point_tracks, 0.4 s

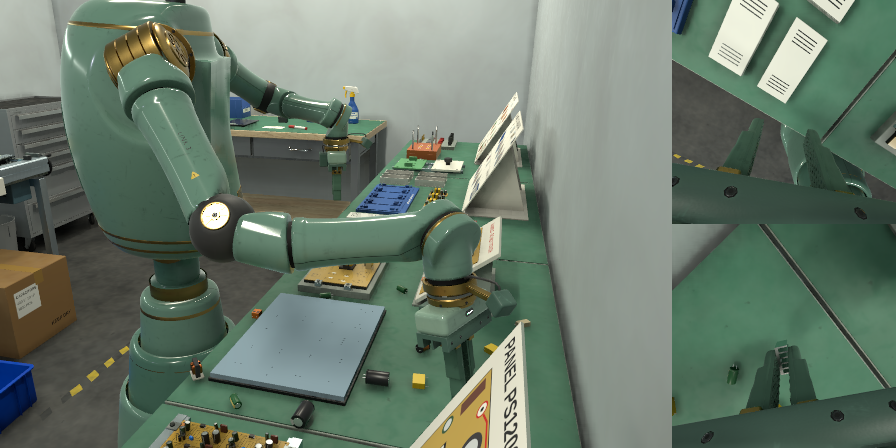R 171 217 737, 16 97 17, -68 23 -69, 11. L 2 -84 1482, 1 94 33, 5 33 -94, 44. Base. Camera 1306, 0 -95 -32
0: (451.0, 299.3, 0.716)
1: (467.5, 378.6, 0.748)
2: (455.5, 388.6, 0.726)
10: (335.1, 148.4, 1.443)
11: (336.3, 195.4, 1.452)
12: (335.1, 189.0, 1.512)
base: (0.000, 0.000, 0.000)

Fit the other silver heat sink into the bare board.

0: (423.8, 263.0, 0.801)
1: (431.8, 332.9, 0.844)
2: (429.7, 341.3, 0.819)
10: (335.1, 148.4, 1.443)
11: (336.3, 195.4, 1.452)
12: (335.0, 189.0, 1.512)
